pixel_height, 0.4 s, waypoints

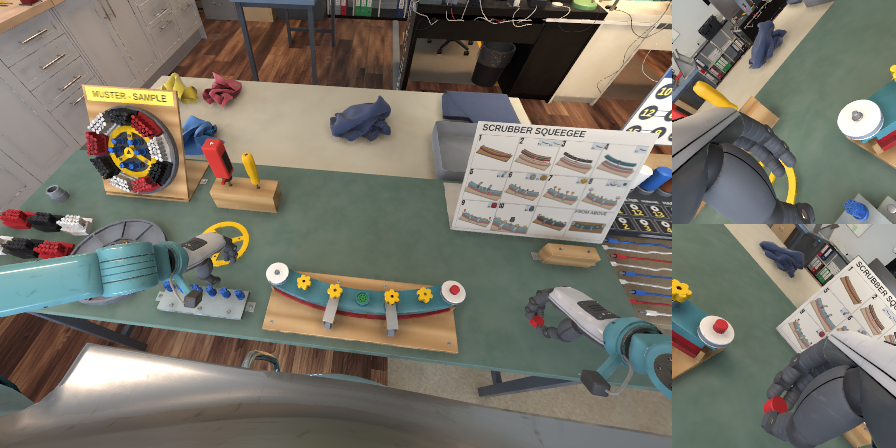R 383 532 150, 0 100 3, -5 -3 100, 10, tips 15 36 123, 24 60 125, 5 61 124. L -249 554 271, 0 100 0, -31 0 -95, 38, tips 15 -20 124, 23 -73 125, 7 -73 125. Base. Camera 681, 0 82 58, 100 0 0

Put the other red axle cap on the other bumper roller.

R533325153500491500490t501514495i499492498m501494498 L222267128t500499500i500499501m500500500 B500500500
